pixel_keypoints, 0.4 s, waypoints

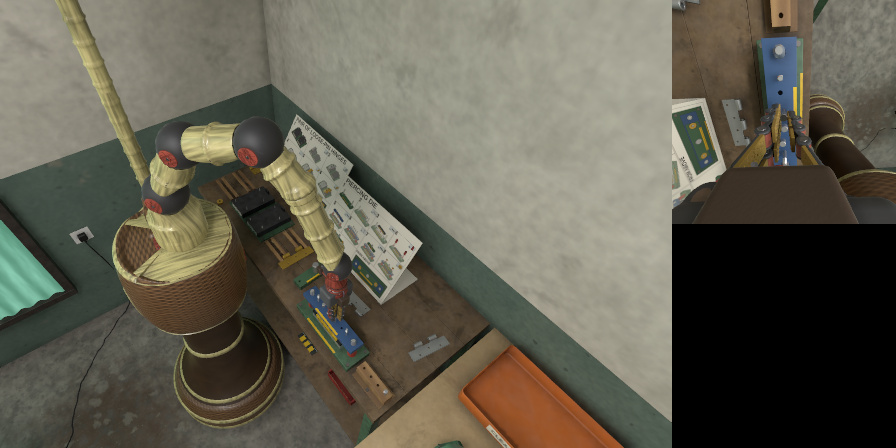R -4 297 1335, -3 65 76, -80 44 -41, 10. Base. Camera 2173, 3 -65 -76

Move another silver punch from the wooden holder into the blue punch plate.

R499608507500634505495638508 B500500500
